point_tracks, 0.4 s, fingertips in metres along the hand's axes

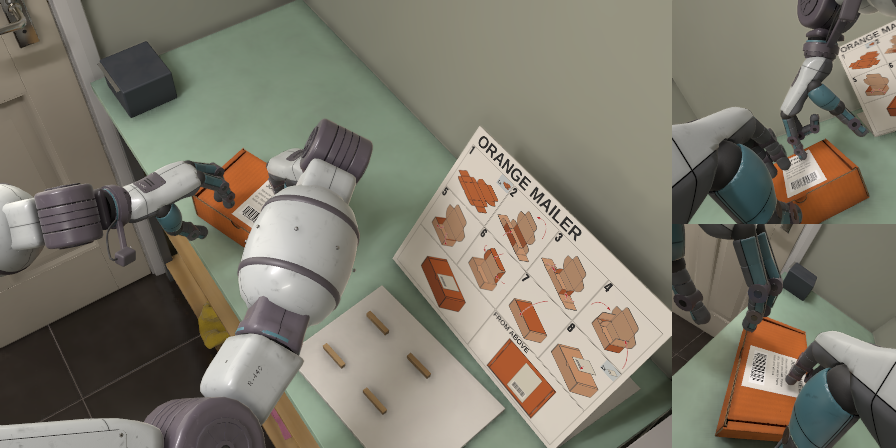R -68 -19 1287, 5 65 76, -53 -63 57, 78, tips 21 -14 152, 22 114 156, 9 55 93. L -209 -16 1244, 40 36 84, -58 81 -7, 45, tips 21 -26 154, 30 -91 155, 6 -91 155. Base. Camera 1932, 0 -58 -81
0: (289.0, 163.0, 1.195)
1: (310.4, 230.1, 1.259)
2: (281.9, 194.8, 1.315)
3 thumb: (0.021, -0.014, 0.152)
4 index: (0.022, 0.114, 0.156)
5 middle: (0.009, 0.055, 0.093)
10: (167.6, 184.4, 1.143)
11: (198.3, 229.2, 1.242)
12: (221.3, 197.6, 1.247)
13 thumb: (0.021, -0.026, 0.154)
14 index: (0.030, -0.091, 0.155)
15 middle: (0.006, -0.091, 0.155)
base: (0.000, 0.000, 0.000)

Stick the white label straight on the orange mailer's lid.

0: (279.3, 176.9, 1.194)
1: (302.2, 245.0, 1.255)
2: (272.2, 206.7, 1.315)
4 index: (0.022, 0.129, 0.153)
10: (144.7, 182.2, 1.125)
11: (174.1, 232.4, 1.223)
12: (203.6, 192.5, 1.230)
13 thumb: (0.021, -0.017, 0.154)
14 index: (0.030, -0.099, 0.155)
15 middle: (0.006, -0.099, 0.155)
